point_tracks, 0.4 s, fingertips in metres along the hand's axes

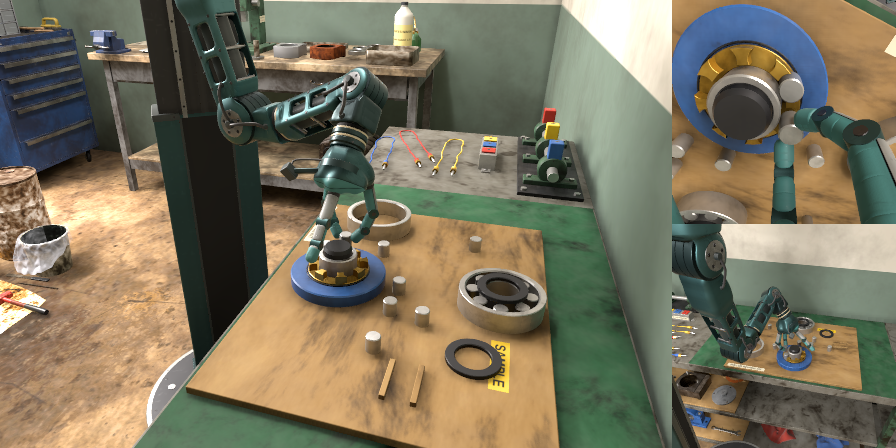R 14 18 885, 0 89 45, 44 -41 80, 88, tips 0 -119 131, 16 9 153, -17 10 153. Base. Camera 502, -1 -89 -46
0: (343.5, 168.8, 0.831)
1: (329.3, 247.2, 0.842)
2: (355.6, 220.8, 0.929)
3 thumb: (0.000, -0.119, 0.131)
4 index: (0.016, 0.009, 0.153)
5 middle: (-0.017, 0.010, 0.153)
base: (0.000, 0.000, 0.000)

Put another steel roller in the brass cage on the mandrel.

0: (343.0, 177.3, 0.837)
1: (331.5, 253.1, 0.855)
2: (353.9, 229.7, 0.929)
4 index: (0.006, 0.004, 0.148)
5 middle: (-0.006, 0.004, 0.148)
